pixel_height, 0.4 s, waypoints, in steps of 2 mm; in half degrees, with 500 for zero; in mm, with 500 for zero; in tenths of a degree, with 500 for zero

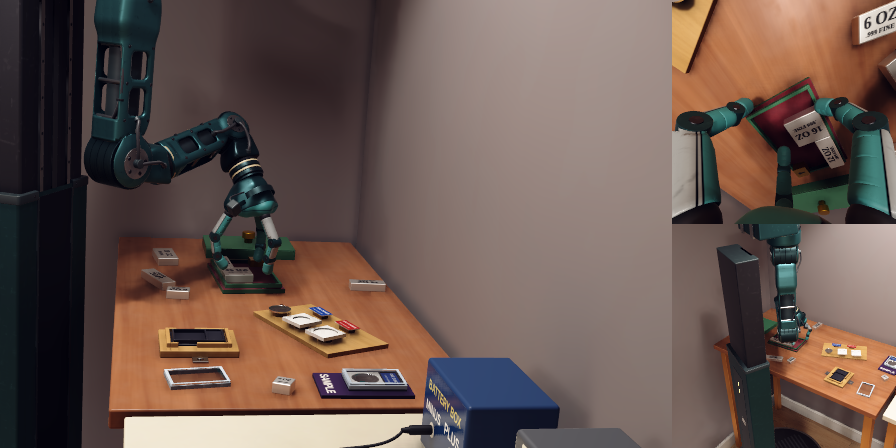R -127 475 1800, 4 100 2, -71 1 70, 80, tips 0 -49 153, 42 24 152, -40 23 152. Base. Camera 1393, 2 21 98, 100 -7 0

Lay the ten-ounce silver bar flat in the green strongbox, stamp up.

R324250468499510502499t500502500i499499500m499500501 B500500500
